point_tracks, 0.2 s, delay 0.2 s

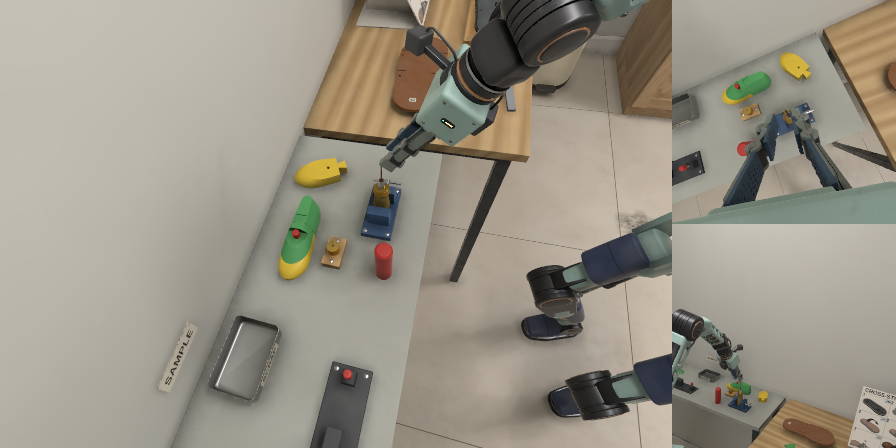R 94 -113 600, -36 29 89, 40 -81 43, 23. Camera 1472, -11 -50 -86
0: (441.3, 109.5, 0.494)
1: (390.1, 161.6, 0.591)
2: (399.1, 141.7, 0.609)

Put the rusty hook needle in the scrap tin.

0: (422.7, 130.4, 0.544)
1: (377.3, 174.6, 0.641)
2: (385.9, 155.7, 0.659)
